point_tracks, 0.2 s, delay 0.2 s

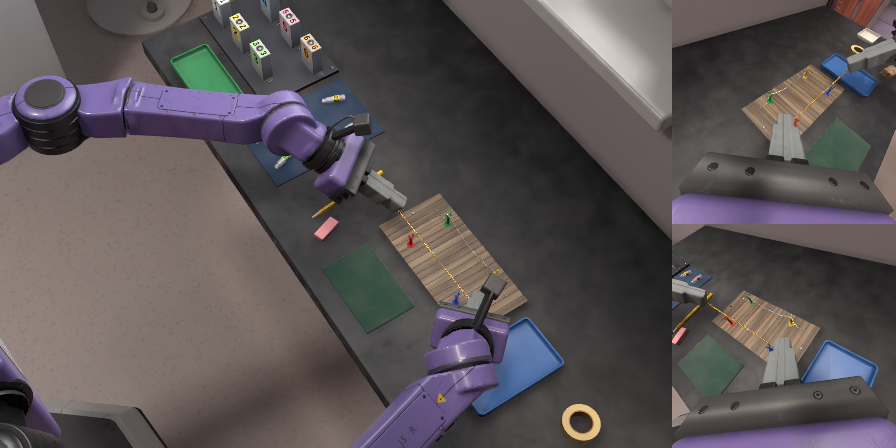R 198 112 1309, 23 -31 92, 96 22 -17, 0. L 89 -34 1407, 78 53 33, -34 80 -49, 0. Camera 2010, -3 -53 -85
0: (467.4, 338.8, 1.198)
1: (468.9, 301.1, 1.310)
2: (483.0, 304.5, 1.307)
10: (331.9, 156.5, 1.367)
11: (391.8, 205.8, 1.402)
12: (395.8, 195.3, 1.411)

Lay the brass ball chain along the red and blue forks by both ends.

0: (465.7, 344.3, 1.211)
1: (467.4, 306.6, 1.323)
2: (481.3, 309.9, 1.320)
10: (332.4, 163.2, 1.380)
11: (391.6, 211.8, 1.416)
12: (395.6, 201.4, 1.425)
